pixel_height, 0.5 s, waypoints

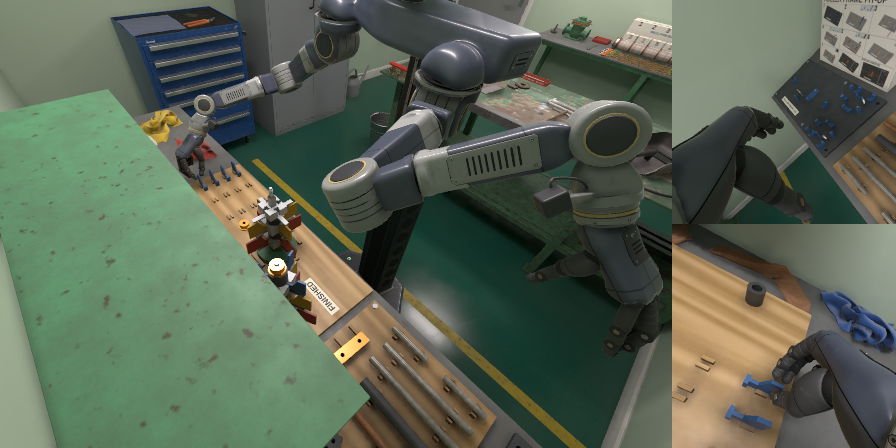R -447 729 881, 17 97 -19, -74 0 -67, 11, tips 15 33 125, 24 59 126, 6 60 126, -10 40 66, -21 39 59. L 352 368 200, 0 100 0, -52 0 86, 96, tips 15 12 123, 21 -106 124, 4 -106 125, -13 -107 122, -28 -104 102. Base. Camera 791, 5 74 68, 100 -7 0

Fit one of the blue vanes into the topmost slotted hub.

R198177048500500499489t500511497i499491498m500492499r500500498l500500500 L571309423500500500500 B500500500
